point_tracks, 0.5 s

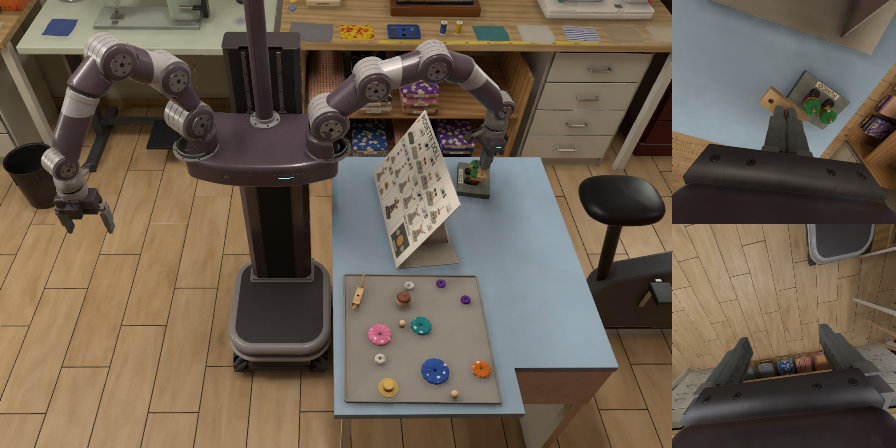R -641 7 1483, -1 66 75, 100 0 2, 94. L 465 -188 1775, -1 67 74, -21 -73 65, 5. Base. Camera 1374, 1 -66 -75
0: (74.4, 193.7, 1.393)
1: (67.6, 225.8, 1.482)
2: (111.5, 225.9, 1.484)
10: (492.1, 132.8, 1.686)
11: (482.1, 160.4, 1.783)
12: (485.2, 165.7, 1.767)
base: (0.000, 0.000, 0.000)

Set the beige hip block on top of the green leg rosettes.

0: (74.5, 193.5, 1.393)
1: (67.7, 225.6, 1.482)
2: (111.6, 225.7, 1.484)
10: (492.5, 125.3, 1.747)
11: (483.1, 152.6, 1.843)
12: (486.3, 156.6, 1.831)
